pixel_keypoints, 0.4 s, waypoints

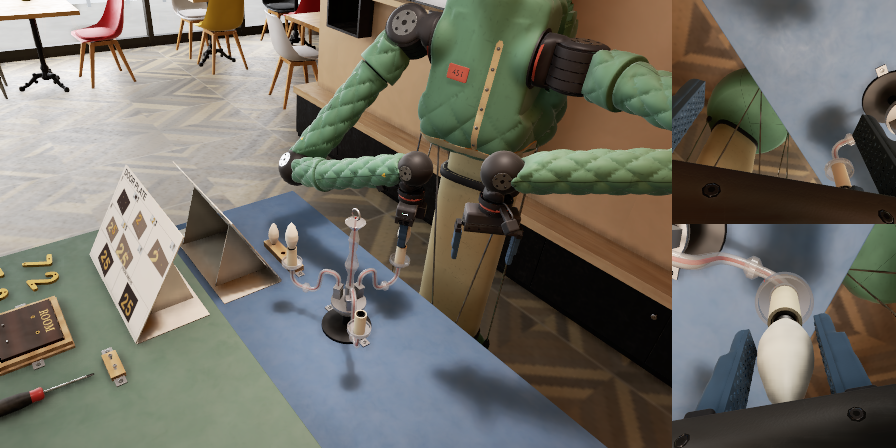R 183 36 1394, -7 84 54, 31 -50 81, 44. L 326 70 1150, -5 83 55, -99 -10 6, 110. Base. Camera 1028, 5 -83 -55

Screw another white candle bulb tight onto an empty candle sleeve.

R572462500566529499566509501 L655477500 B500500500
